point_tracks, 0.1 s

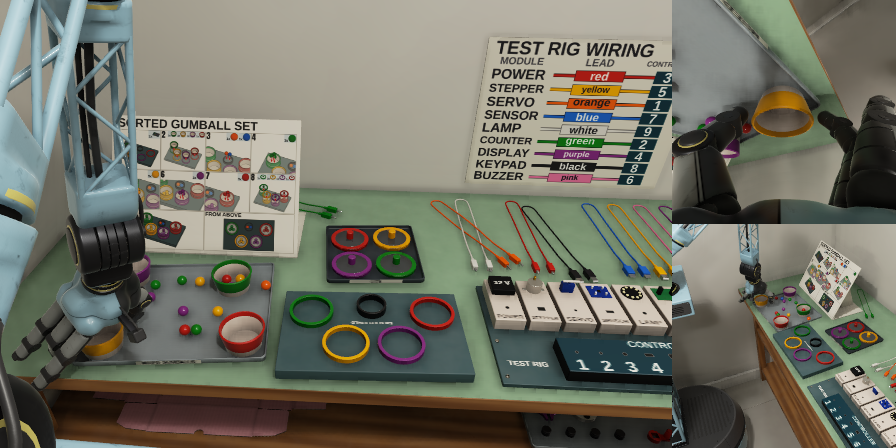R -409 189 876, -36 61 70, -66 36 -65, 96, tips 0 -62 176, 30 113 167, 0 58 178, -30 112 167. Camera 679, 1 -84 -54
0: (100.8, 297.0, 0.791)
1: (129.6, 315.9, 0.914)
2: (64.3, 349.9, 0.838)
3: (0.000, -0.062, 0.176)
4: (0.030, 0.113, 0.167)
5: (0.000, 0.058, 0.178)
6: (-0.030, 0.112, 0.167)

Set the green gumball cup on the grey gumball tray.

0: (100.5, 296.3, 0.791)
1: (131.3, 314.3, 0.916)
2: (61.7, 350.5, 0.835)
3: (0.000, -0.065, 0.176)
4: (0.030, 0.118, 0.162)
5: (0.000, 0.062, 0.178)
6: (-0.030, 0.119, 0.161)
